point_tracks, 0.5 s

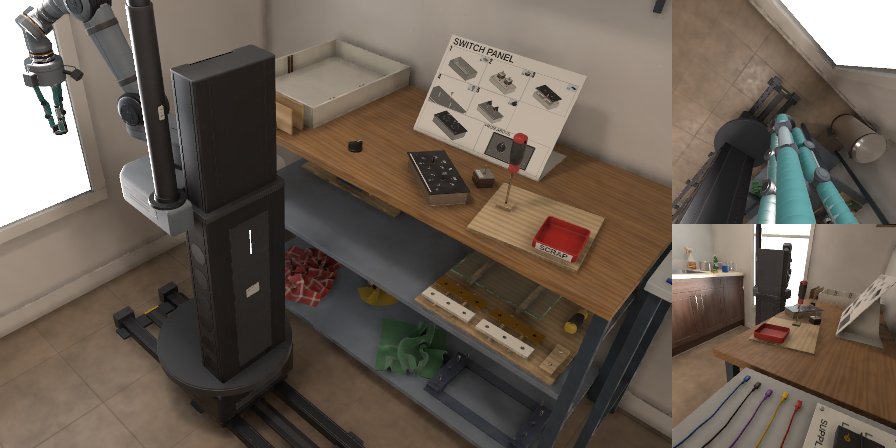R -826 -299 1799, -5 80 60, -66 -48 58, 20. Base. Camera 1745, 5 -80 -60
0: (48.4, 84.8, 1.728)
1: (60.4, 125.1, 1.788)
2: (55.1, 120.0, 1.811)
base: (0.000, 0.000, 0.000)

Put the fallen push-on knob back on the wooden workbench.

0: (44.4, 69.2, 1.699)
1: (55.4, 109.4, 1.765)
2: (52.7, 106.9, 1.777)
